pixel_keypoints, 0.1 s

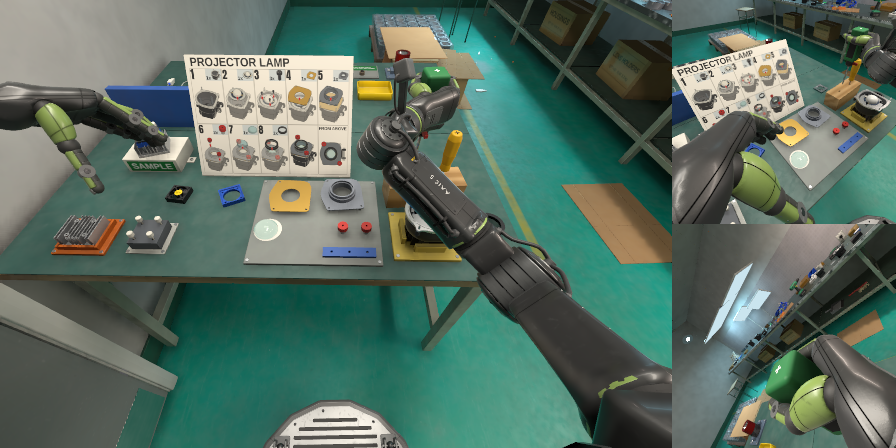R 183 -284 568, 3 -78 63, 100 3 -1, 9, tips 16 30 123, 21 58 124, 4 51 123, -12 56 121, -27 74 109. L -298 -94 418, 54 67 51, -35 72 -60, 96, tips 15 12 123, 21 -106 124, 4 -106 125, -13 -107 122, -28 -104 102. Base. Head -1 51. Camera 554, 0 -63 -78

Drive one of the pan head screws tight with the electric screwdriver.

R625330440597278446607278449t502528490i499484494m500496498r501496499l501499500 L206287499260440500322369500 B500500500
